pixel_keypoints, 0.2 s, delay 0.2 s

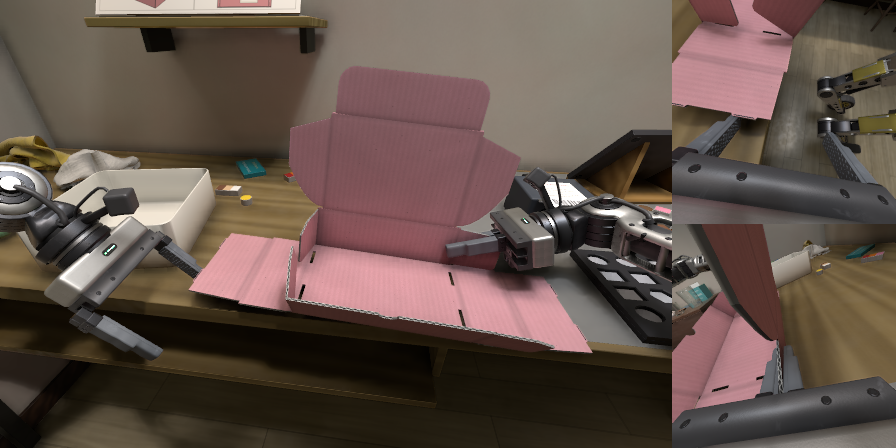R 188 39 489, -95 20 22, 12 -41 90, 2. L -209 111 402, 64 66 39, -14 60 -79, 110. Base. Head 3 32. Camera 331, 0 -85 -53

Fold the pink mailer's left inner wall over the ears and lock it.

R695514500614541506612533497 L300539458365693455407564458 B500500500 E499500
